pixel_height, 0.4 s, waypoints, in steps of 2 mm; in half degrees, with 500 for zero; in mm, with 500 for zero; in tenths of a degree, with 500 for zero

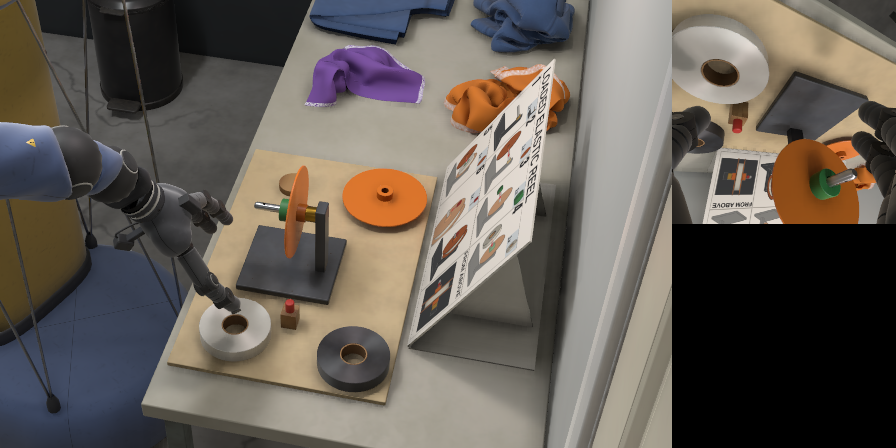R -153 1208 1161, 51 83 22, -21 -13 97, 132, tips 0 -78 177, 15 76 178, -15 76 178. Base. Camera 2097, 1 70 72, 100 -1 0

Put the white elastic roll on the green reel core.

R227290434475477539501t500500500i500500500m500500500 B500500500
